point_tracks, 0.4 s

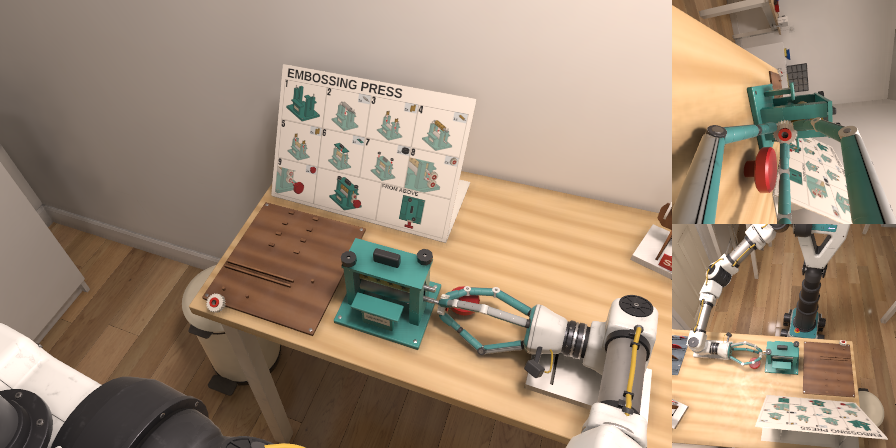R 201 149 1028, -89 -19 41, 11 -97 -23, 27, tips 0 -19 198, 19 11 198, -17 11 198. Base. Camera 936, -9 -66 -75
0: (513.2, 322.8, 0.979)
1: (443.7, 317.3, 1.034)
2: (447.7, 292.9, 1.023)
3: (0.000, -0.019, 0.198)
4: (0.019, 0.011, 0.198)
5: (-0.017, 0.011, 0.198)
base: (0.000, 0.000, 0.000)

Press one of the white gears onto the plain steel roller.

0: (506.0, 321.1, 0.983)
1: (436.6, 319.0, 1.039)
2: (441.6, 288.2, 1.025)
3: (0.000, 0.016, 0.184)
4: (-0.029, -0.017, 0.171)
5: (0.030, -0.016, 0.170)
